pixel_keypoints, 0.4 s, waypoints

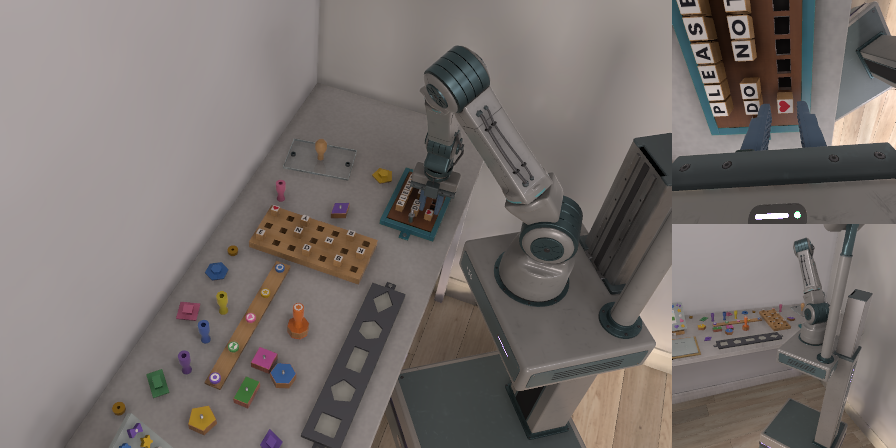R 237 -43 1845, -5 66 75, 94 28 -19, 28. Base. Camera 1413, 5 -66 -75

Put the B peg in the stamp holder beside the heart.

R586421477570471475589473480 B500500500
